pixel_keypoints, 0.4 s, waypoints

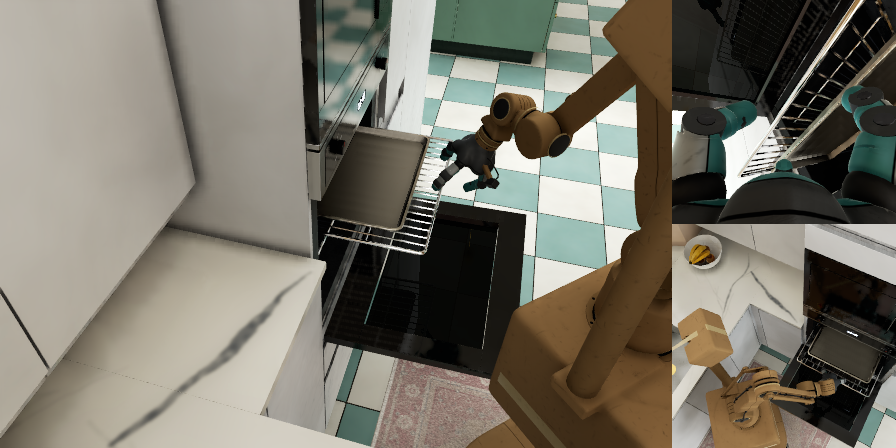R 284 -113 1339, -42 58 70, -86 -50 -10, 98, tips 0 -40 120, 60 35 120, -60 35 120. Camera 874, 0 -74 -68

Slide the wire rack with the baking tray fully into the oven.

R658405517644468516609434515t500508500i492495500m506497500
